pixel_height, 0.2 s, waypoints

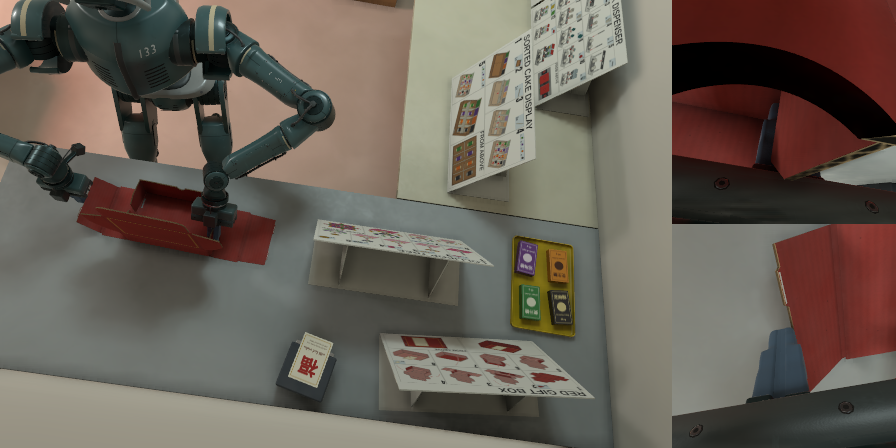R -593 1248 524, -1 100 0, 98 1 -18, 0. L -237 1293 427, -10 83 -55, 98 0 -19, 2. Base. Camera 1313, 7 93 35, 100 -8 0

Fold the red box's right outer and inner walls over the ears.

R076197063499500499501 L213240013499501500498 B500500500
